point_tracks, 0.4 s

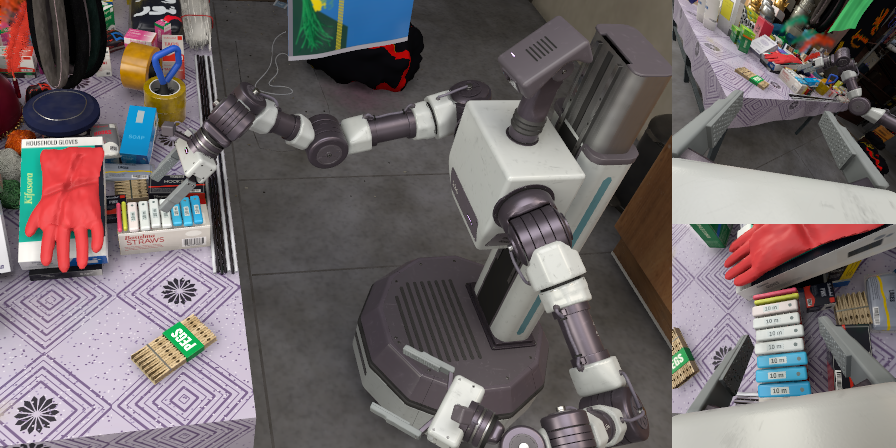R -369 -69 1399, -71 64 30, -35 -69 63, 88. L 99 263 1118, -85 -40 33, 52 -74 43, 104. Camera 1698, 13 -69 -71
0: (196.8, 152.3, 1.363)
1: (164.9, 207.6, 1.366)
2: (155.3, 173.7, 1.433)
10: (458.7, 414.9, 1.078)
11: (410.8, 349.1, 1.144)
12: (375.6, 411.1, 1.091)

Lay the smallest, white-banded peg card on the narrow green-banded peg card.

0: (185.5, 131.3, 1.412)
1: (152.7, 182.7, 1.424)
2: (151.0, 150.3, 1.495)
10: (458.7, 414.9, 1.078)
11: (410.7, 349.1, 1.144)
12: (375.5, 411.2, 1.091)
